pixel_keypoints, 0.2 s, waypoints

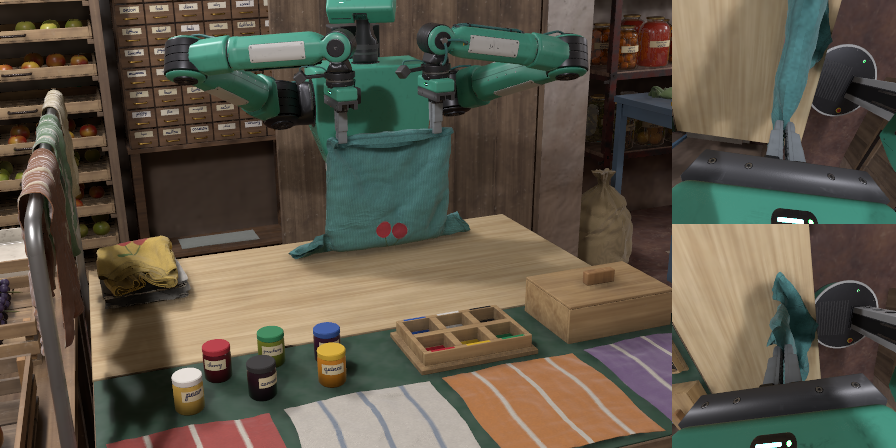R 13 -200 1827, 3 94 33, -30 -30 91, 4. L 239 -230 1890, 4 94 33, -30 -31 91, 4. Base. Camera 1462, -4 -95 -32

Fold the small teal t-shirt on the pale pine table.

R503293500506372498503368502 L598280500595354502601357498 B500500500
